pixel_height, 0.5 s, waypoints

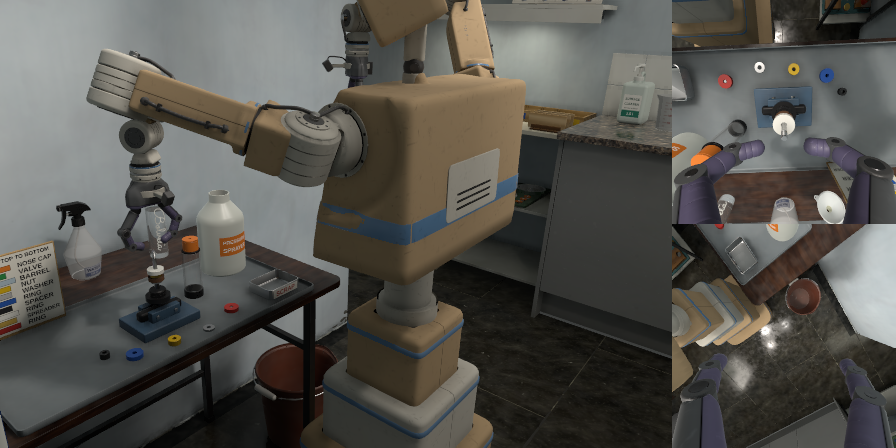R 54 244 1445, 0 100 0, -21 0 98, 126, tips 0 -74 146, 0 74 147. L -370 460 1065, 0 100 0, -65 0 -76, 39, tips 0 28 130, 0 -28 131. Base. Camera 645, 1 35 94, 100 -2 0

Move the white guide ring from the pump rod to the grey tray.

R354114401i500500500 L155273124500500500501t500501500i500500500 B500500500
